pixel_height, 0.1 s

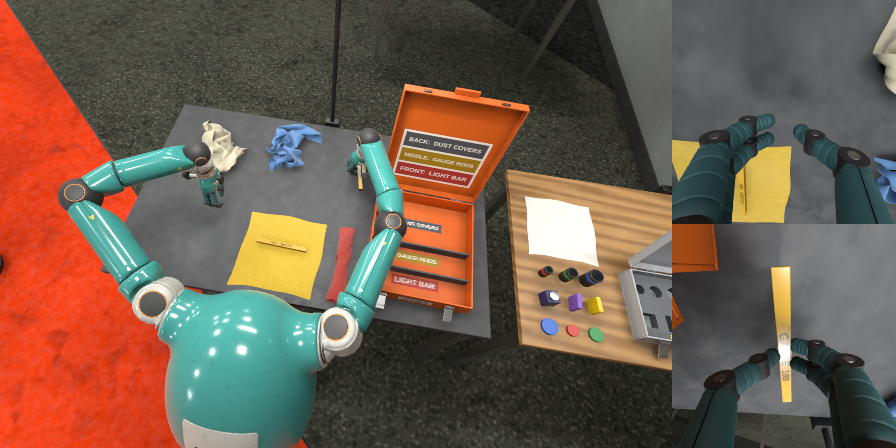R 142 1071 790, -1 98 21, -100 0 -4, 9, tips 0 -13 145, 12 14 146, -12 14 146. L -351 1020 623, 1 100 0, 16 0 99, 20, tips 0 19 146, 12 -18 146, -12 -18 147. Base. Camera 1124, 4 89 46, 100 -5 0

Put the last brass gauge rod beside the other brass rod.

R354171064499488500491t500522489i500485493m500482492 L218198104500499500499t500501500i500500500m500500500
